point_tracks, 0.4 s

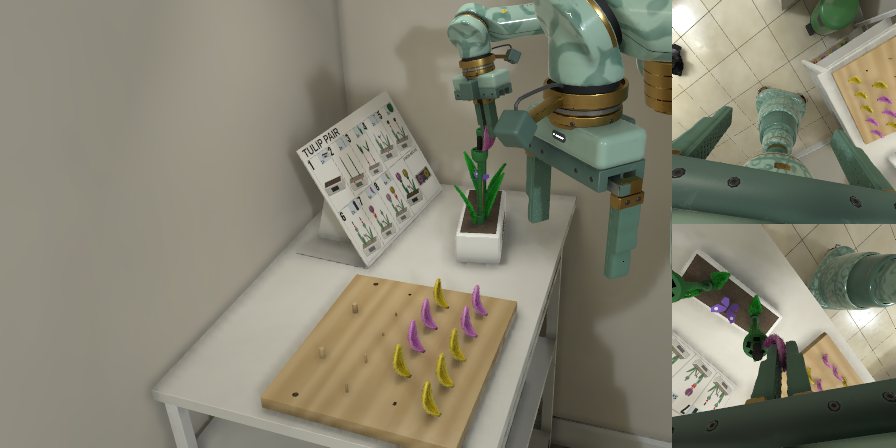R 311 -186 1408, 24 92 30, 58 12 -81, 7. L 230 10 670, 10 88 47, -33 -41 85, 110. Base. Camera 817, -10 -88 -47
0: (478.3, 72.2, 1.372)
1: (483.8, 130.8, 1.419)
2: (494.0, 130.9, 1.397)
10: (582.2, 115.2, 0.614)
11: (535.1, 207.1, 0.726)
12: (619.8, 265.2, 0.615)
base: (0.000, 0.000, 0.000)

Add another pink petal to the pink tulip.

0: (478.3, 72.5, 1.371)
1: (481.0, 131.1, 1.425)
2: (496.9, 131.3, 1.390)
10: (582.2, 115.1, 0.614)
11: (535.2, 207.0, 0.726)
12: (619.8, 265.1, 0.615)
